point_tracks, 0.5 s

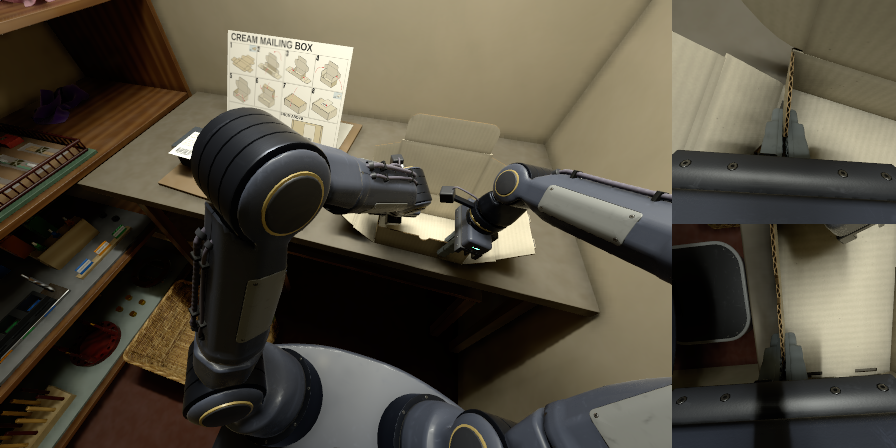R 248 59 595, -25 53 81, 29 -76 59, 3. L 134 -32 690, 1 12 99, 100 7 -2, 3. Base. Head 16 52. Camera 546, 0 -62 -79
0: (479.4, 220.5, 0.498)
1: (442.6, 252.7, 0.588)
2: (443.0, 244.7, 0.602)
10: (395.1, 201.6, 0.571)
11: (389.4, 211.1, 0.690)
12: (380.9, 210.5, 0.691)
base: (0.000, 0.000, 0.000)
head: (0.279, 0.907)

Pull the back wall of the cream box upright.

0: (479.3, 220.7, 0.499)
1: (442.5, 260.7, 0.577)
2: (443.6, 238.5, 0.614)
10: (393.1, 208.9, 0.574)
11: (389.1, 213.5, 0.694)
12: (380.1, 213.1, 0.695)
